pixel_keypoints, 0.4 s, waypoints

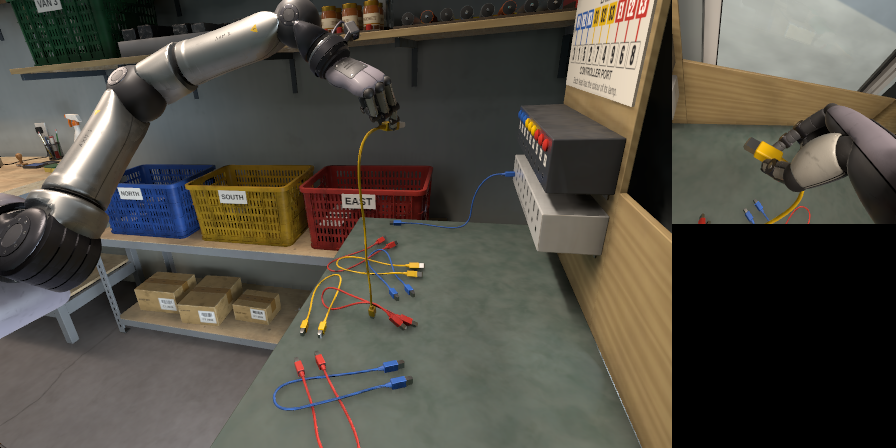R 79 -155 595, 43 73 53, 54 26 -80, 3, tips 13 27 104, 14 49 104, 5 38 52, -8 36 46. Base. Camera 521, -7 -92 -39

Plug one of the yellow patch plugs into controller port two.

R512212475543330466551330471t503510497i501491497r500499501 B500500500
